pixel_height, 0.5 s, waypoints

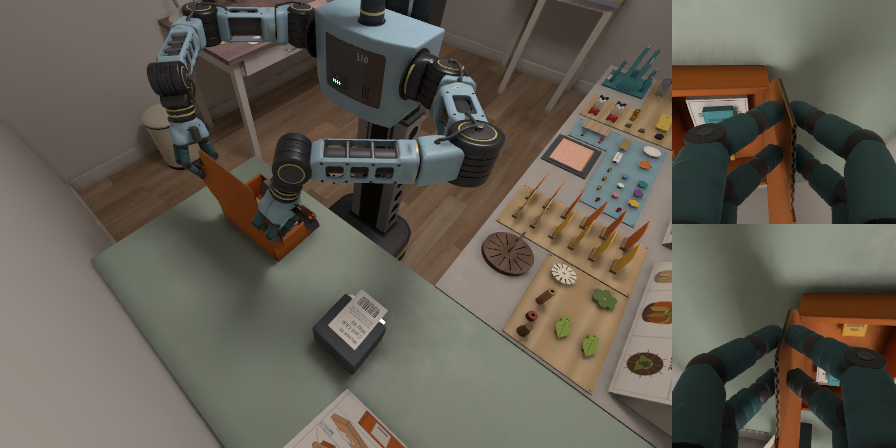R -346 579 590, 5 96 -29, 70 17 69, 0, tips 19 -7 131, 19 8 131, -19 8 131, -19 -7 131. L -136 578 404, -30 95 2, -61 -18 -78, 0, tips 19 9 131, 19 -7 132, -19 -8 132, -19 9 132. Base. Camera 752, 0 81 59, 100 0 0

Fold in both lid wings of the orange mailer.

R207167174510559485501t500516491i500476485m500475486r500523486 L277222174516441491500t500484491i500524485m500525485r500474485 B500500500
